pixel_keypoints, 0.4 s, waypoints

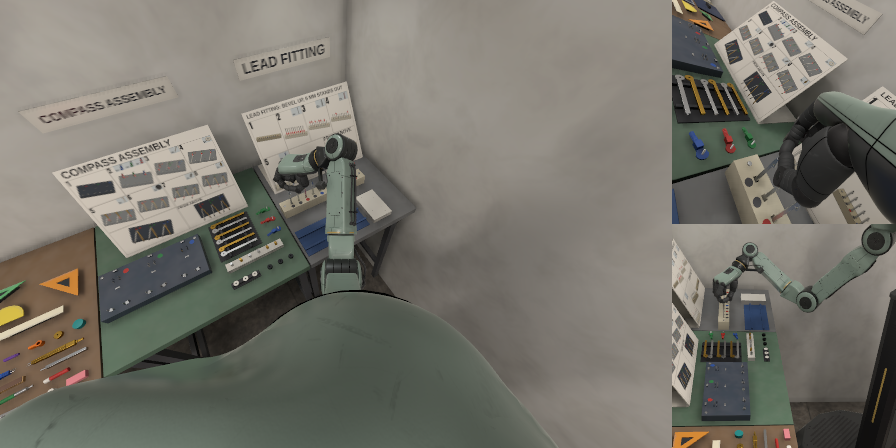R -159 -118 832, -24 51 83, -92 -39 -3, 0, tips 22 50 127, 26 62 129, 8 54 76, -13 52 68. Base. Head 14 56. Camera 1532, 0 -56 -83

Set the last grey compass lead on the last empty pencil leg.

R454412506456451505447447505t504521486i504480485m500499501r500500500 B500500500 E499500
